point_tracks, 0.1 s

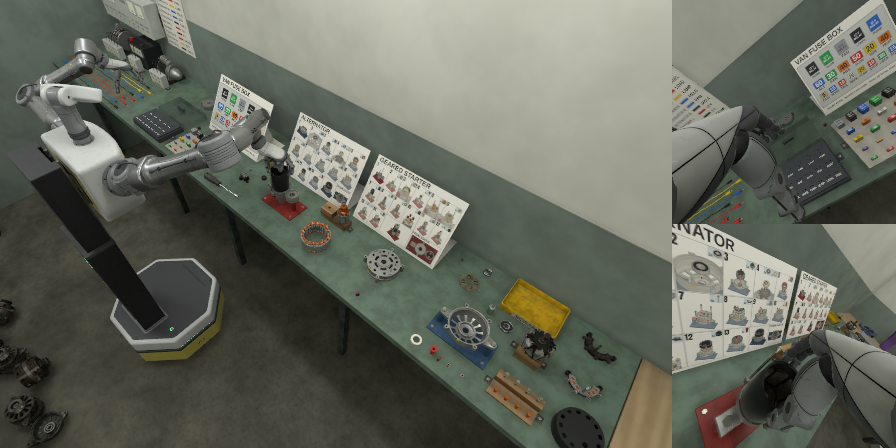R -239 -226 1592, -2 66 75, 99 14 -10, 70, tips 11 6 134, 26 92 135, 7 93 135, -11 46 60. L -987 -660 1808, -1 65 76, -66 56 -50, 104, tips 9 10 133, 25 -112 135, 6 -113 135, -11 -113 131. Base. Camera 1254, 2 -65 -76
0: (275.6, 146.5, 1.502)
1: (268.1, 168.2, 1.596)
2: (288.9, 170.9, 1.588)
3: (0.011, 0.006, 0.134)
4: (0.026, 0.092, 0.135)
5: (0.007, 0.093, 0.135)
6: (-0.011, 0.046, 0.060)
10: (118.9, 61.0, 1.718)
11: (117.2, 90.4, 1.778)
12: (141.2, 80.6, 1.839)
13: (0.009, 0.010, 0.133)
14: (0.025, -0.112, 0.135)
15: (0.006, -0.113, 0.135)
16: (-0.011, -0.113, 0.131)
base: (0.000, 0.000, 0.000)

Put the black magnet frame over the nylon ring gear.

0: (275.5, 146.9, 1.503)
1: (269.8, 168.8, 1.597)
2: (287.1, 171.0, 1.590)
3: (0.013, 0.044, 0.128)
4: (0.025, 0.074, 0.134)
5: (0.007, 0.075, 0.131)
10: (118.7, 61.0, 1.717)
11: (117.0, 90.4, 1.777)
12: (141.1, 80.6, 1.839)
